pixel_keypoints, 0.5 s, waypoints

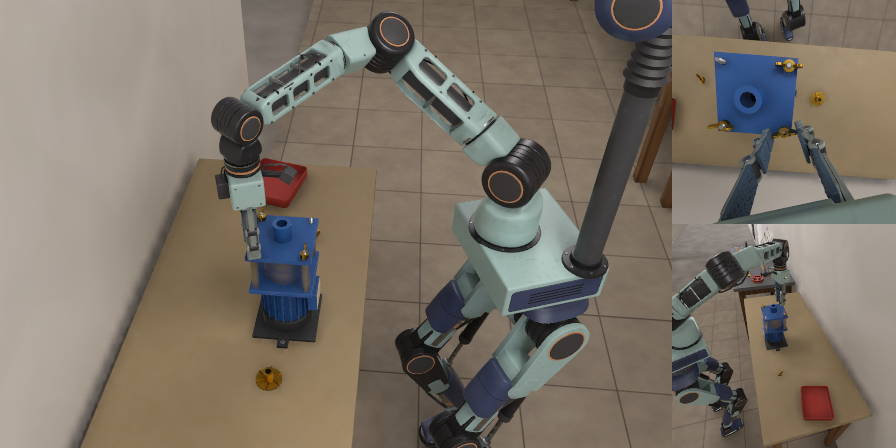R -165 33 1367, 0 74 68, 24 65 -72, 40. Base. Camera 1212, 0 -75 -66

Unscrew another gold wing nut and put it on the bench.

R410455500411514496420536503 B500500500
